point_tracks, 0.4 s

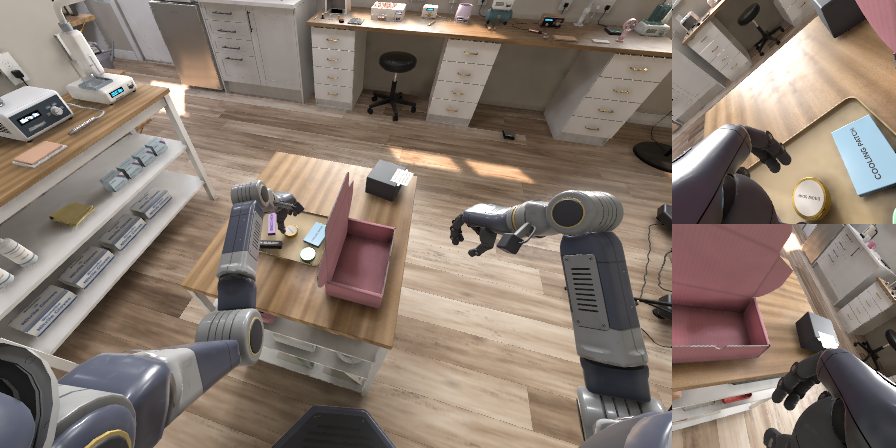R 294 47 620, 0 64 77, -52 -66 55, 25, tips 15 26 124, 24 65 125, 6 67 125, -10 40 66, -22 39 60. L -150 -10 849, 0 65 76, -27 73 -62, 59, tips 15 -10 124, 24 -84 125, 7 -84 125, -10 -40 67, -21 -39 60. Base. Head 4 50. Camera 1510, 0 -64 -77
0: (486.9, 207.8, 0.527)
1: (472.4, 250.9, 0.607)
2: (457.0, 237.1, 0.632)
3: (0.015, 0.026, 0.124)
4: (0.024, 0.065, 0.125)
5: (0.006, 0.067, 0.125)
6: (-0.010, 0.040, 0.066)
7: (-0.022, 0.039, 0.060)
10: (281.1, 191.5, 0.757)
11: (281.9, 229.4, 0.824)
12: (291.6, 210.9, 0.873)
13: (0.015, -0.010, 0.124)
14: (0.024, -0.084, 0.125)
15: (0.007, -0.084, 0.125)
16: (-0.010, -0.040, 0.067)
17: (-0.021, -0.039, 0.060)
base: (0.000, 0.000, 0.000)
head: (0.070, 0.871)

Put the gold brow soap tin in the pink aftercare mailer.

0: (487.1, 208.0, 0.528)
1: (472.3, 250.9, 0.609)
2: (457.3, 237.4, 0.633)
3: (0.015, 0.027, 0.124)
4: (0.024, 0.066, 0.126)
6: (-0.010, 0.040, 0.065)
7: (-0.021, 0.039, 0.060)
10: (281.3, 192.1, 0.759)
11: (282.1, 229.8, 0.826)
12: (291.8, 211.3, 0.875)
head: (0.068, 0.872)
